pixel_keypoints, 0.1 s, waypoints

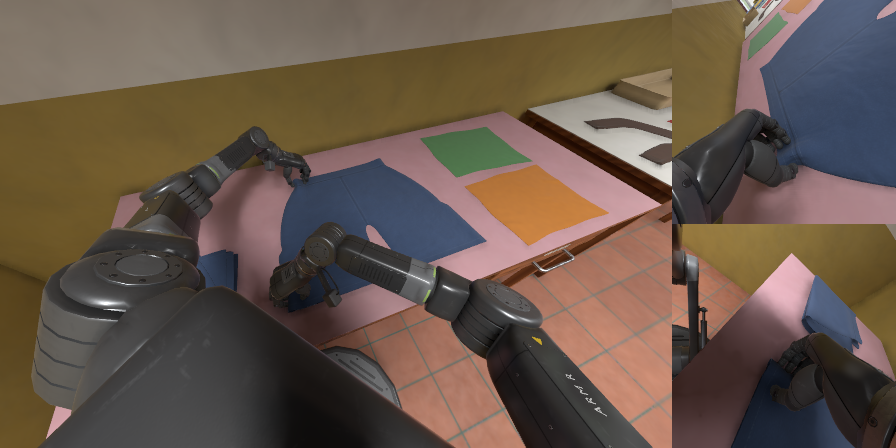R -109 193 577, 3 60 80, -95 25 -16, 30, tips 16 23 124, 21 70 125, 4 66 125, -12 66 122, -28 74 110. L -139 -159 846, 5 59 81, -91 35 -20, 31, tips 15 -21 125, 21 -66 126, 4 -66 125, -12 -66 122, -28 -70 109. Base. Head 32 52. Camera 1410, -1 -61 -79

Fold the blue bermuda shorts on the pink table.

R449582505467606503452613506t499504501i500496501m500493500r500493500l500494500 L457398504459439505468435502t500492500i500508500m500507500r500507500l500508500 B500500500 E496499
